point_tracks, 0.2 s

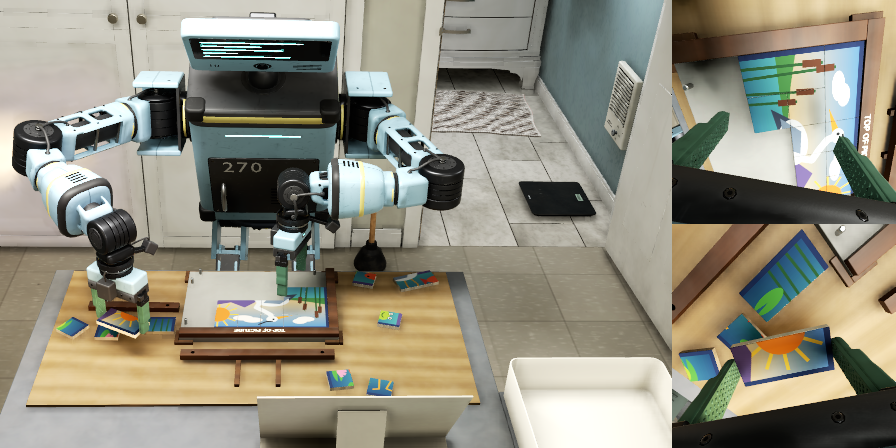R -428 190 1714, -4 84 53, 90 26 -35, 95. L -95 115 1845, -4 90 43, -29 40 -87, 110. Base. Camera 1173, 4 -84 -54
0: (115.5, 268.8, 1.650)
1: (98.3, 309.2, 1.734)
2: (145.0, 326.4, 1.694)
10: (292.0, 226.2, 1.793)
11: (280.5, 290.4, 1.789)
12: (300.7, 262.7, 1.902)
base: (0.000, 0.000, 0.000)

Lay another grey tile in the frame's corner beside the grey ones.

0: (134.5, 262.7, 1.669)
1: (122.2, 300.0, 1.762)
2: (157.6, 322.8, 1.704)
10: (321.6, 222.3, 1.810)
11: (305.1, 284.5, 1.814)
12: (334.1, 258.6, 1.916)
